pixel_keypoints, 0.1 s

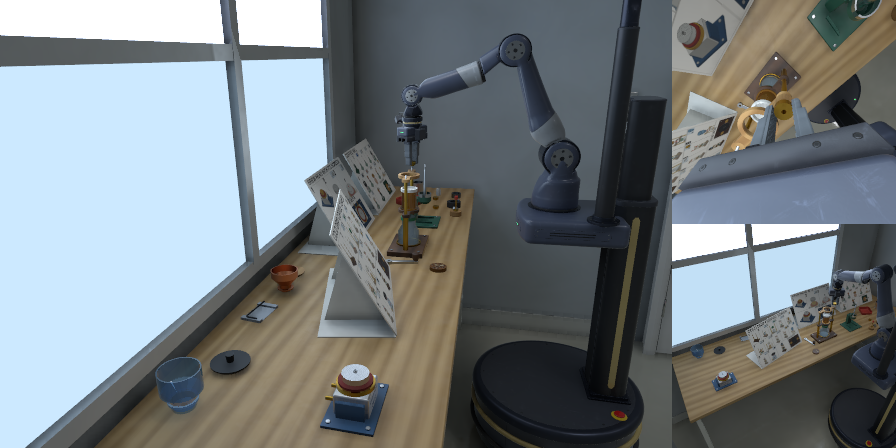R 265 -218 1738, 4 95 31, 73 -24 64, 25. Base. Camera 1420, -4 -95 -31

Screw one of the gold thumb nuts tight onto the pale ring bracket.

R575354501572407505577406496 B500500500
